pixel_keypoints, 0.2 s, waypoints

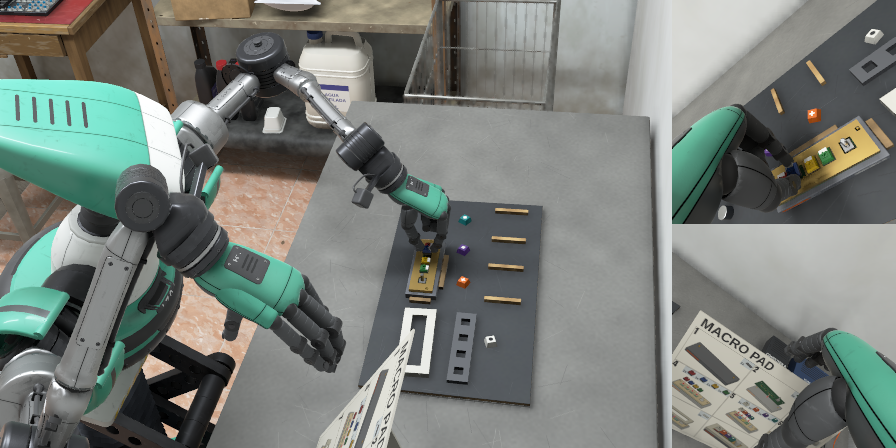R -58 121 933, 10 75 65, 97 9 -25, 96, tips 15 -12 123, 21 106 124, 4 106 125, -13 107 122, -28 104 102. L 159 36 1520, 11 76 64, -98 -5 22, 2, tips 15 -34 125, 16 -58 126, 7 -44 66, -10 -41 59, -21 -41 53. Base. Camera 1077, -10 -76 -65

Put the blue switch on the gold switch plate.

R428545500 L587450500586529500595530501t501492498i501507497m500500500r500500500l501500500
